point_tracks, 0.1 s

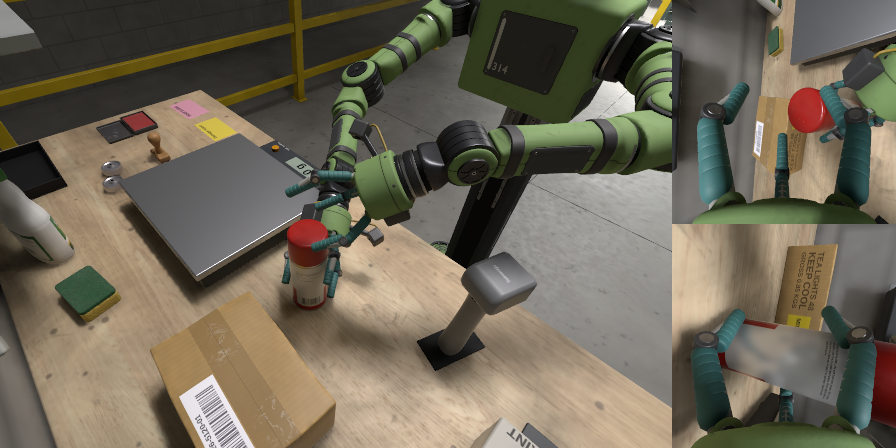R -38 110 609, -19 89 -41, 45 -29 -84, 90. L -40 -13 514, -88 33 34, 25 -30 92, 85. Camera 1470, 3 -71 -71
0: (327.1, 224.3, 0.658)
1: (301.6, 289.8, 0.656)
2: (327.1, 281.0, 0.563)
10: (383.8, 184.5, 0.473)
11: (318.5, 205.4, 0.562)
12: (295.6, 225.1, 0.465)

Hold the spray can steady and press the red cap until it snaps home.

0: (327.0, 224.7, 0.659)
1: (302.6, 289.8, 0.652)
2: (325.8, 281.8, 0.568)
10: (384.7, 184.0, 0.472)
11: (319.3, 204.9, 0.561)
12: (296.3, 224.7, 0.465)
